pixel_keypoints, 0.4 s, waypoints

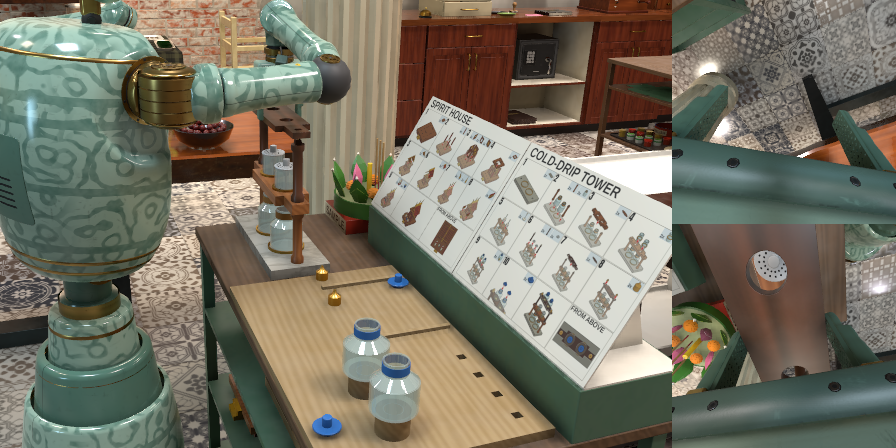R -131 -255 1772, -3 93 37, -94 10 -32, 79. L -554 -330 2017, -2 93 37, -95 -13 27, 110. Base. Camera 1520, 2 -93 -37

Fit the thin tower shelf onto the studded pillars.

R443266503461342502425345504 L286243500 B500500500
